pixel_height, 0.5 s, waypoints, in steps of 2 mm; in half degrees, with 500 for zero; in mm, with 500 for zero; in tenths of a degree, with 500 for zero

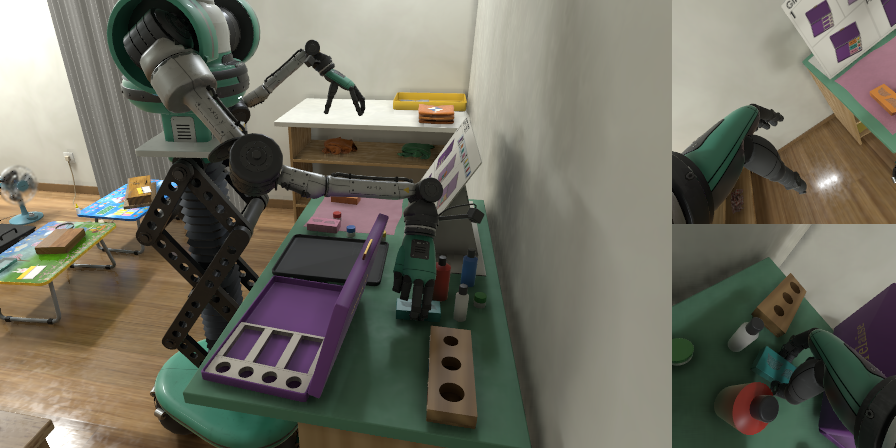R 149 537 714, -8 100 2, -16 1 -99, 35, tips 15 22 124, 23 72 125, 7 72 125, -10 40 61, -21 40 56. L 18 334 1523, 0 100 1, -97 -1 24, 96, tips 15 12 123, 21 -106 124, 4 -106 125, -13 -107 122, -28 -104 102. Base. Camera 1358, -1 45 90, 100 2 0

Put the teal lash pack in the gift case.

R420284444500482500485t501516496i499492499m500492498r500501497l500501497 L342110512
